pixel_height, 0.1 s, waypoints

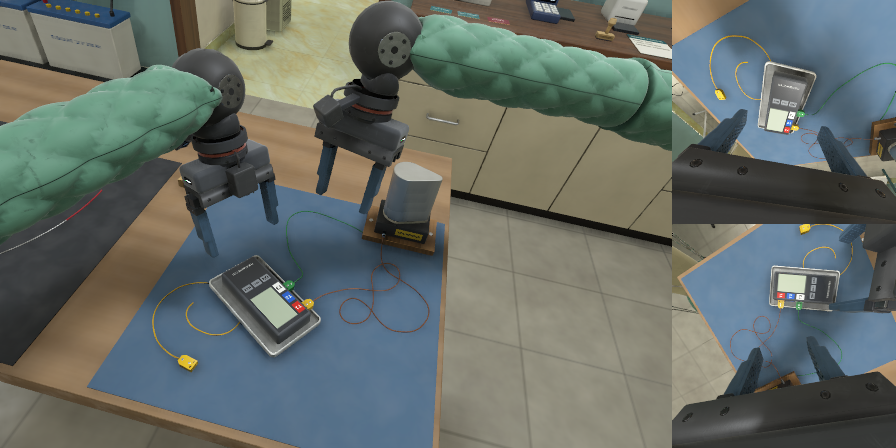R 54 396 460, -13 97 -22, -88 -1 47, 60. L -89 458 433, 18 96 -19, 72 0 69, 95. Camera 592, 8 70 71, 99 -11 0

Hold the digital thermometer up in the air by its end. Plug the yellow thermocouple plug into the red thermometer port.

R343193196500501500500 L240219152500500500500
